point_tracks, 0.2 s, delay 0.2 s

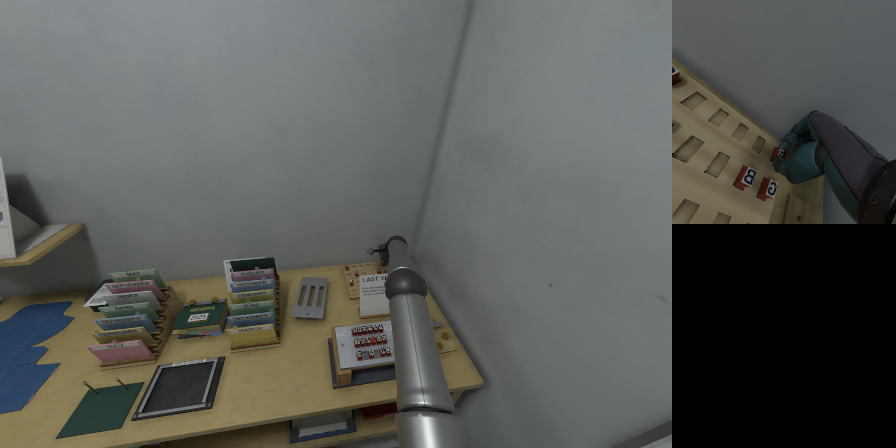R 232 187 1106, 9 80 59, -15 -57 81, 4, tips 15 33 124, 16 61 125, 6 44 70, -10 41 62, -21 40 56. Base. Camera 785, 0 -84 -54
0: (382.8, 242.6, 1.035)
1: (382.9, 262.7, 1.096)
2: (381.3, 259.1, 1.115)
3: (0.015, 0.033, 0.124)
4: (0.016, 0.061, 0.125)
5: (0.006, 0.044, 0.070)
6: (-0.010, 0.041, 0.062)
7: (-0.021, 0.040, 0.056)
base: (0.000, 0.000, 0.000)

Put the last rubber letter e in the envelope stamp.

0: (383.6, 237.1, 1.013)
1: (383.4, 257.5, 1.076)
2: (382.1, 254.6, 1.092)
3: (0.016, 0.045, 0.120)
4: (0.018, 0.049, 0.121)
5: (0.007, 0.044, 0.066)
6: (-0.010, 0.041, 0.058)
7: (-0.021, 0.040, 0.053)
